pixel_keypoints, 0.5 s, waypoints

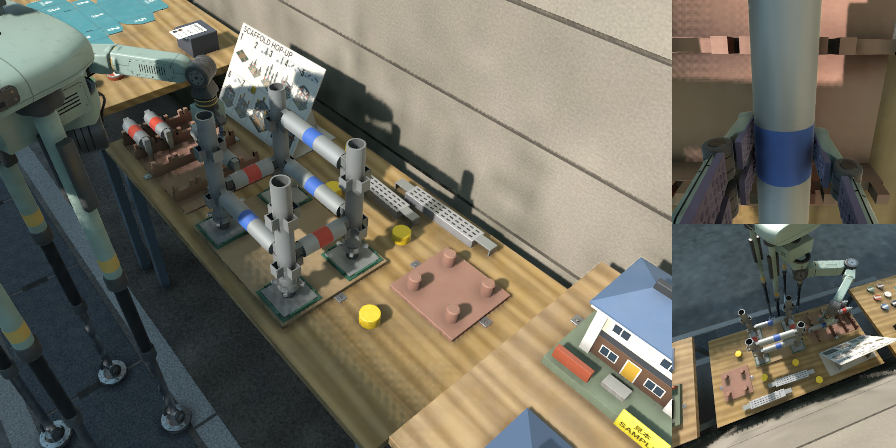R -365 -234 1693, 0 72 69, 77 -44 46, 41. Base. Camera 1770, 0 -72 -69

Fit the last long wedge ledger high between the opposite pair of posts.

R375283400373347406390337405 B500500500
